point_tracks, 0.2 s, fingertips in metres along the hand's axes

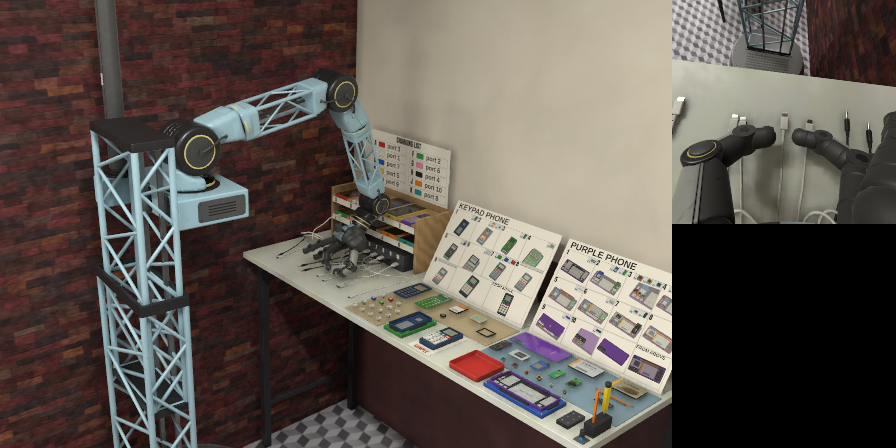R -16 160 2586, -53 85 -2, -62 -37 69, 19, tips 0 -22 158, 30 125 157, 0 20 161, -30 125 157. Camera 1063, 1 -94 -34
0: (349.0, 240.3, 2.588)
1: (333.7, 272.8, 2.573)
2: (326.7, 268.1, 2.600)
3 thumb: (0.000, -0.022, 0.158)
4 index: (0.030, 0.125, 0.157)
5 middle: (0.000, 0.020, 0.161)
6 ring: (-0.030, 0.125, 0.157)

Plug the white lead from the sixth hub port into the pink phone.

0: (348.5, 241.3, 2.588)
1: (333.0, 273.7, 2.573)
2: (326.1, 268.9, 2.600)
4 index: (0.030, 0.124, 0.157)
5 middle: (0.000, 0.020, 0.160)
